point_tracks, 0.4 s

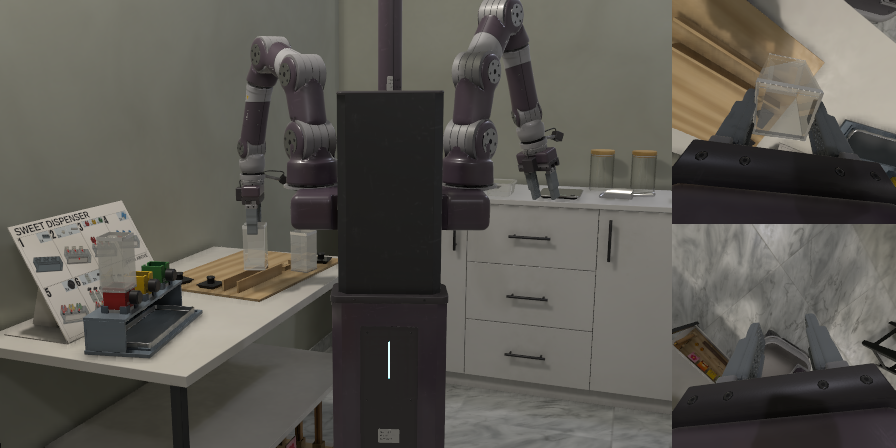R 555 -80 2008, 29 91 28, 65 3 -76, 48. L -227 11 2105, 1 98 20, -5 20 -98, 59. Base. Camera 592, -1 -98 -19
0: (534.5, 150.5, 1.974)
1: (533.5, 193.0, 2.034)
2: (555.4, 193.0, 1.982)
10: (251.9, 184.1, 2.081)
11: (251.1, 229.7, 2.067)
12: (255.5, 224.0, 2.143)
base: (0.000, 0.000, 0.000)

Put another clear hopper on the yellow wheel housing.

0: (534.4, 150.4, 1.974)
1: (533.5, 192.9, 2.034)
2: (555.4, 192.9, 1.982)
10: (229.6, 167.5, 2.006)
11: (228.3, 214.4, 1.994)
12: (233.9, 209.8, 2.063)
